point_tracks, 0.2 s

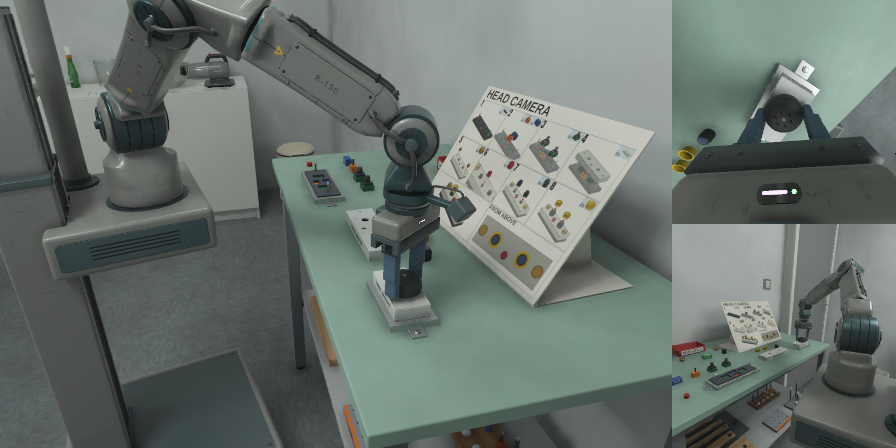R 103 86 724, 2 90 43, -65 33 -68, 53. Base. Camera 444, -2 -90 -43
0: (406.6, 207.0, 0.673)
1: (415.9, 269.9, 0.749)
2: (389.1, 289.8, 0.699)
base: (0.000, 0.000, 0.000)

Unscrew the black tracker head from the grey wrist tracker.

0: (406.6, 207.8, 0.673)
1: (421.8, 270.7, 0.748)
2: (382.9, 290.4, 0.700)
